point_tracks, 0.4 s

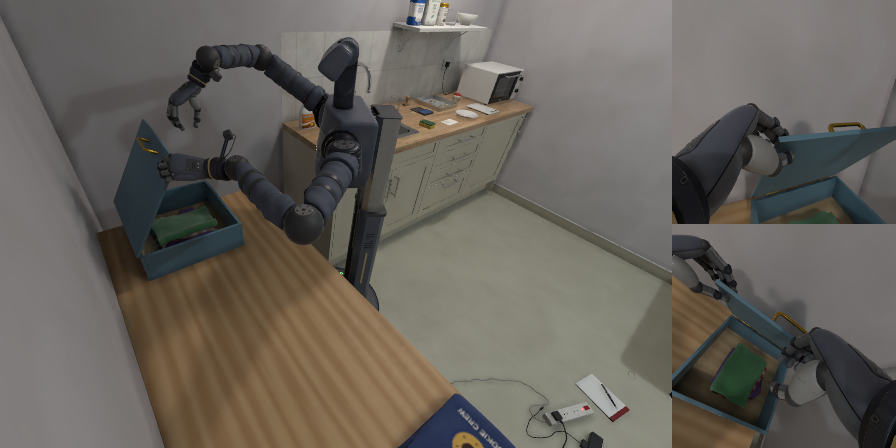R -497 -333 1069, -9 78 62, -78 33 -53, 30, tips 15 24 124, 21 69 125, 4 69 125, -12 70 121, -27 71 109. L -498 -168 950, -78 8 62, 63 10 77, 4, tips 15 -36 124, 21 -55 124, 4 -55 125, -13 -55 122, -27 -55 109. Base. Camera 1690, 9 -78 -62
0: (179.7, 86.8, 0.995)
1: (194.9, 122.9, 1.083)
2: (179.7, 125.4, 1.056)
3: (0.015, 0.024, 0.124)
4: (0.021, 0.069, 0.125)
5: (0.004, 0.069, 0.125)
6: (-0.012, 0.070, 0.121)
7: (-0.027, 0.071, 0.109)
10: (188.3, 158.4, 0.875)
11: (172.8, 167.7, 0.960)
12: (164.4, 165.8, 0.941)
13: (0.015, -0.036, 0.124)
14: (0.021, -0.055, 0.124)
15: (0.004, -0.055, 0.125)
16: (-0.013, -0.055, 0.122)
17: (-0.027, -0.055, 0.109)
base: (0.000, 0.000, 0.000)

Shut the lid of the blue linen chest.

0: (179.7, 87.4, 0.996)
1: (194.9, 123.4, 1.083)
2: (179.6, 125.9, 1.057)
7: (-0.028, 0.071, 0.110)
10: (195.7, 161.2, 0.892)
11: (179.1, 170.4, 0.975)
12: (172.4, 168.7, 0.959)
13: (0.016, -0.056, 0.117)
14: (0.021, -0.054, 0.124)
15: (0.004, -0.050, 0.122)
16: (-0.012, -0.047, 0.119)
